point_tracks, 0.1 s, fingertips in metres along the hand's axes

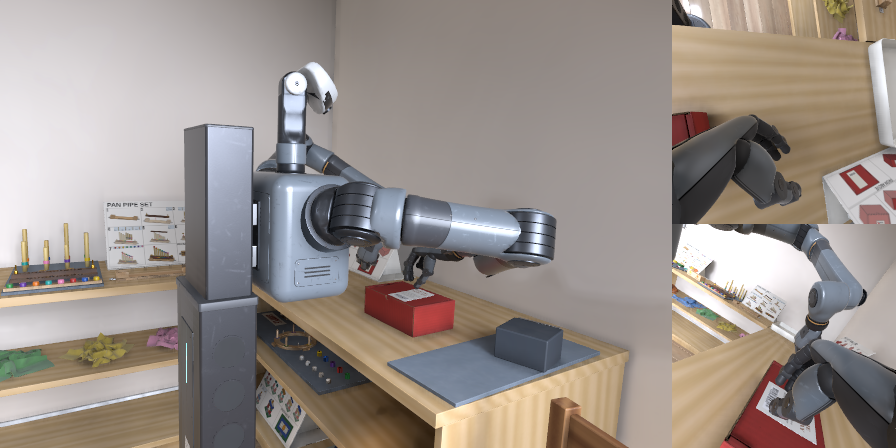R 215 154 1256, -37 87 32, -51 -48 72, 19, tips 17 27 125, 25 62 125, 6 62 124, -13 40 67. L 119 103 1541, 27 26 93, 52 -85 8, 43, tips 17 -17 124, 26 -77 125, 6 -77 125, -13 -40 67. Base. Camera 1216, 3 -99 -13
0: (431.1, 241.2, 1.218)
1: (416.6, 282.3, 1.242)
2: (407.8, 274.4, 1.270)
3 thumb: (0.017, 0.027, 0.125)
4 index: (0.025, 0.062, 0.125)
5 middle: (0.006, 0.062, 0.124)
6 ring: (-0.013, 0.040, 0.067)
10: (362.3, 245.7, 1.429)
11: (374.6, 245.2, 1.543)
12: (365.1, 261.0, 1.538)
13 thumb: (0.017, -0.017, 0.124)
14 index: (0.026, -0.077, 0.125)
15 middle: (0.006, -0.077, 0.125)
16 ring: (-0.013, -0.040, 0.067)
base: (0.000, 0.000, 0.000)

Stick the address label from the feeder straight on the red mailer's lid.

0: (448.8, 237.1, 1.177)
1: (433.0, 279.3, 1.202)
2: (424.6, 272.1, 1.227)
3 thumb: (0.017, 0.031, 0.124)
4 index: (0.024, 0.063, 0.125)
5 middle: (0.006, 0.063, 0.124)
10: (362.3, 245.8, 1.429)
11: (374.7, 245.2, 1.543)
12: (365.1, 261.1, 1.538)
16 ring: (-0.013, -0.040, 0.066)
